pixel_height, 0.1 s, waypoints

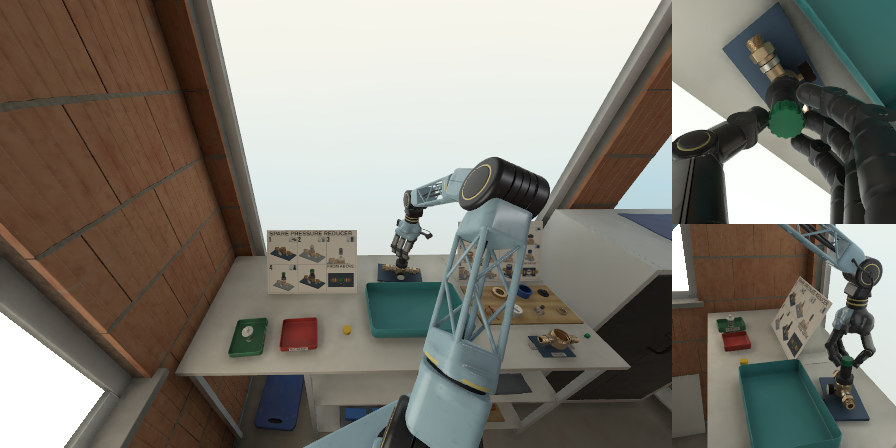R 328 696 826, 0 100 0, -74 0 -68, 35, tips 0 -28 176, 30 21 177, 0 30 179, -30 19 177. Camera 858, 0 55 84, 100 0 0

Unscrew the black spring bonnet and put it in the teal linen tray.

R403250162499416500485t500508497i500500500m500489497r500500500
